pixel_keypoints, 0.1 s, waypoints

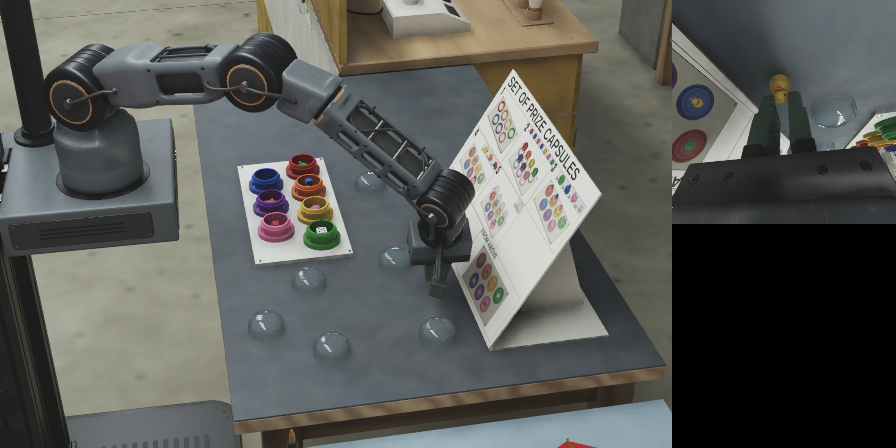R 163 72 1817, -1 58 82, -100 7 -6, 13. Base. Camera 1084, -2 -84 -55

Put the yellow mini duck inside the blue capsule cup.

R598464492600527493584529493 B500500500
